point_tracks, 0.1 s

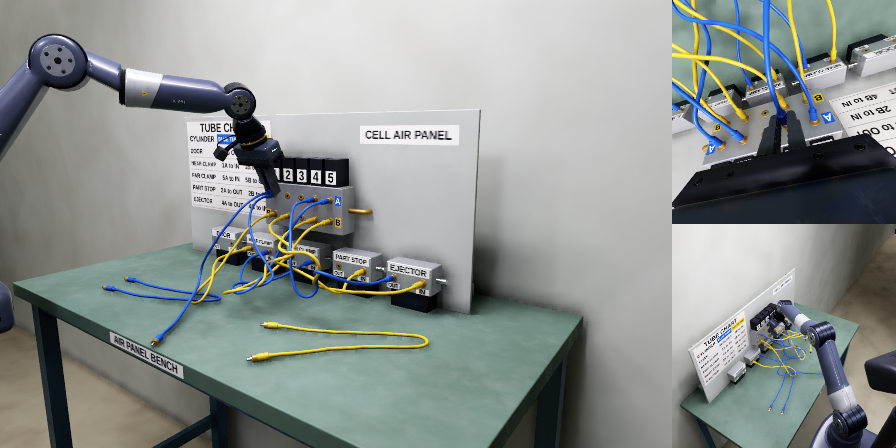R -153 -85 1177, 27 81 52, -79 -13 60, 12. Base. Camera 390, -1 -98 -20
0: (253.7, 142.7, 1.115)
1: (276.0, 188.1, 1.168)
2: (266.6, 187.1, 1.187)
base: (0.000, 0.000, 0.000)

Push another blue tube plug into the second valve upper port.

0: (256.2, 147.6, 1.125)
1: (276.7, 192.2, 1.181)
2: (270.9, 191.5, 1.193)
